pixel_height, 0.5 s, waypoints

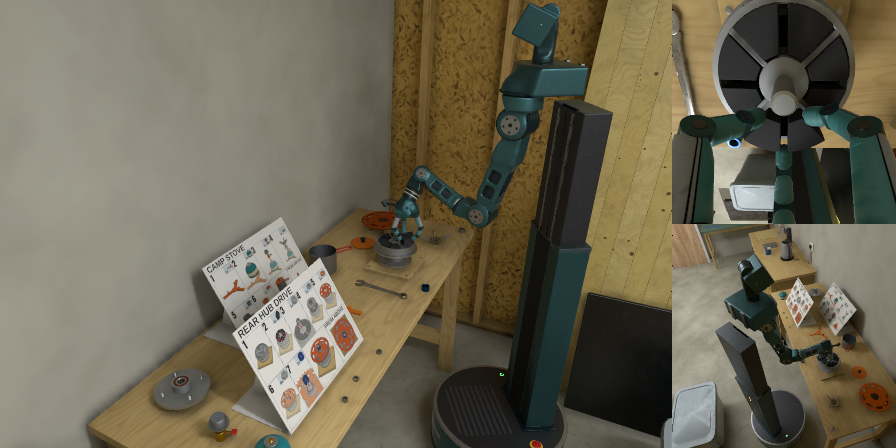R 251 849 1709, 0 100 0, 85 0 53, 43, tips 0 -29 150, 26 15 151, -27 15 151. Base. Camera 996, -1 42 91, 100 2 0

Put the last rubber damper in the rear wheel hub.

R405237136500500500485t499528486i462484477m538477474 B500500500
